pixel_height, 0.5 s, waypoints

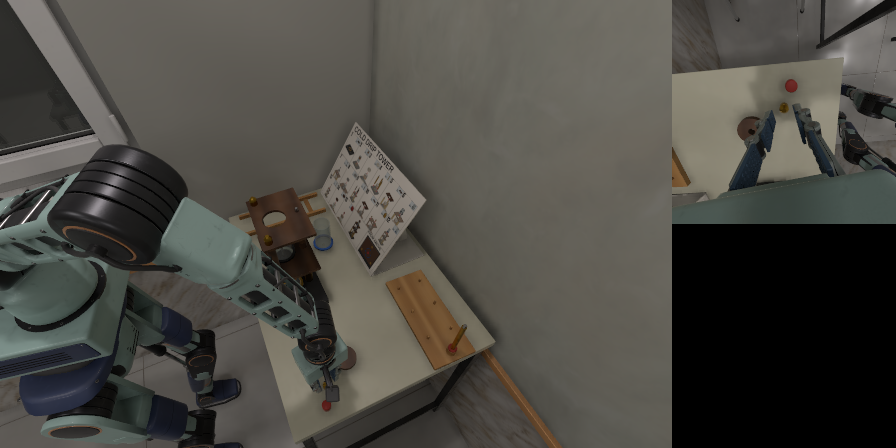R -58 816 249, 0 100 0, -84 0 -55, 34. Base. Camera 874, -3 74 67, 100 4 0

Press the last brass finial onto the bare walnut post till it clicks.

R325382026 B500500500
